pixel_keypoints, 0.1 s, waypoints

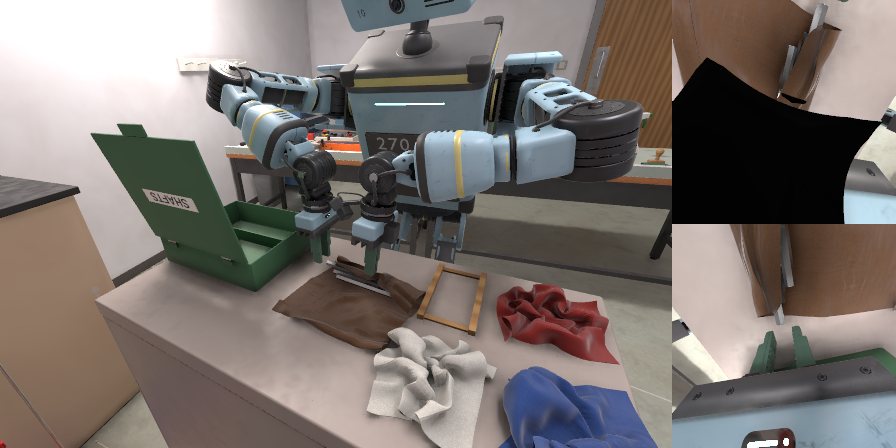R -34 72 731, 5 90 44, -53 40 -75, 24. L 74 94 650, -5 91 42, 54 -33 77, 2. Base. Camera 420, -5 -90 -44

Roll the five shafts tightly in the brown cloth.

R481479504488542496482551512 L539487500535562496532567504 B500501500
